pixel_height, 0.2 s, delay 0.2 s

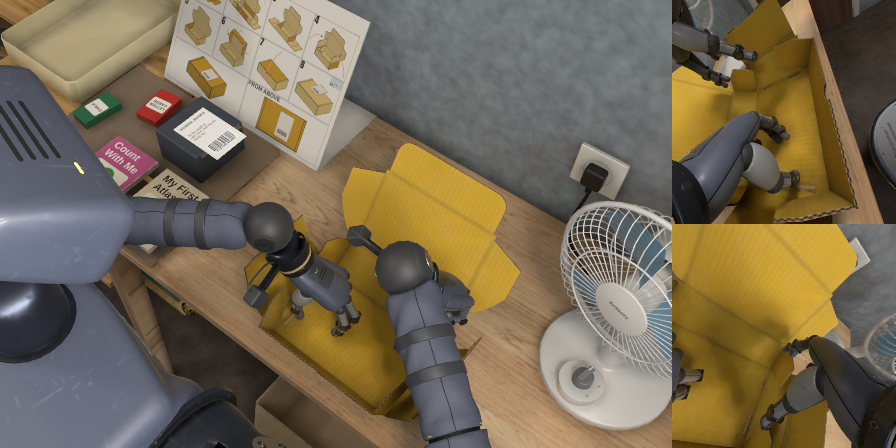R 144 1021 572, -7 98 -20, 74 19 65, 96, tips 15 -12 123, 24 106 124, 6 106 126, -10 40 66, -21 39 59. L -21 1095 621, -12 99 4, -95 -13 28, 50, tips 15 -14 124, 24 -78 125, 6 -80 125, -10 -40 66, -22 -39 60. Base. Camera 1116, 0 80 60, 100 -1 0

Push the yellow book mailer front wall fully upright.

R415334089502500498500t500500500i500500500m500500500r500500500l500500500 L316323011500500503505t500499500i502490501m500500501r500500500l500499499 B500500500
